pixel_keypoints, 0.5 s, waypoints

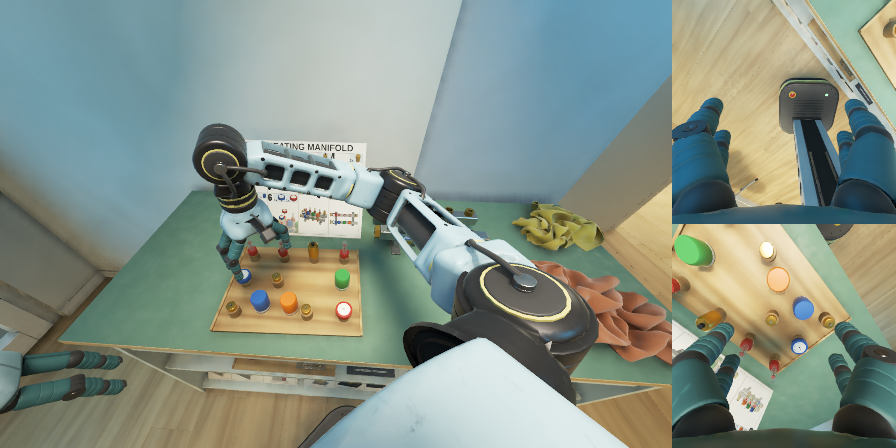R -160 61 469, 0 72 69, -72 48 -50, 96, tips 19 -56 131, 19 57 132, -19 57 132, -19 -57 132. L -347 229 265, 0 72 69, 75 -46 48, 112, tips 19 66 131, 19 -66 131, -19 -66 131, -19 66 131. Base. Head -41 44. Camera 557, 0 -72 -69

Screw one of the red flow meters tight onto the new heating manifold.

R403466562428512545408551558t500520500i500480500m500480500r500520500 L108759498275723499131863498 B500500500
